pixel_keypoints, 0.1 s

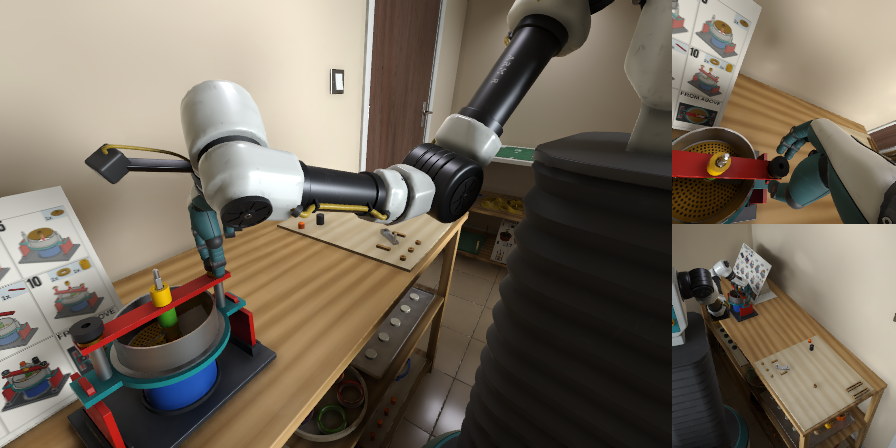R -177 52 465, -2 91 41, -50 -37 79, 36, tips 15 21 125, 24 72 125, 7 72 125, -10 41 64, -21 39 58. Base. Camera 425, 2 -91 -41

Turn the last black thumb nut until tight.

R365432500383563508373540495t500501500i500500500m500500500r500500501l500500502 B500500500
